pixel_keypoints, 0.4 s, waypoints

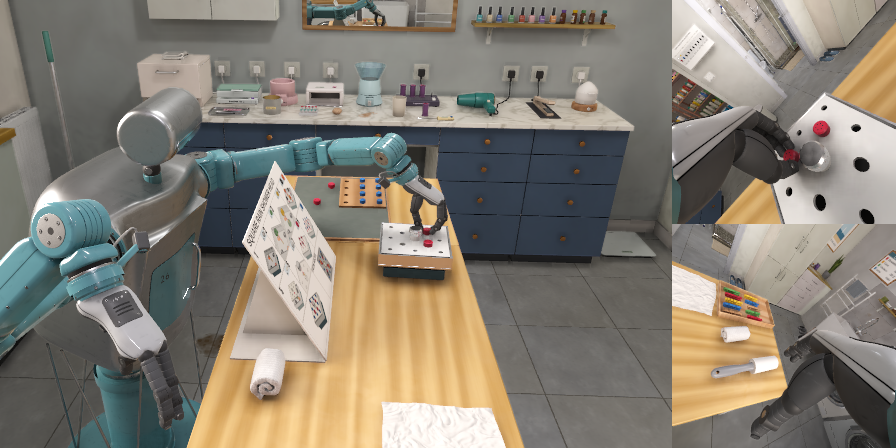R -236 208 741, -1 90 44, 71 32 -63, 96, tips 15 -12 123, 21 106 124, 4 106 125. L 232 10 1498, 1 90 43, -98 -7 17, 14, tips 14 -32 124, 23 -61 125, 7 -62 125. Base. Camera 1588, 1 -90 -44

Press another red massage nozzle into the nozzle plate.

R301627500293712500339781501 L592451508585514508593516508t503471488i498512496m499513495 B500500500
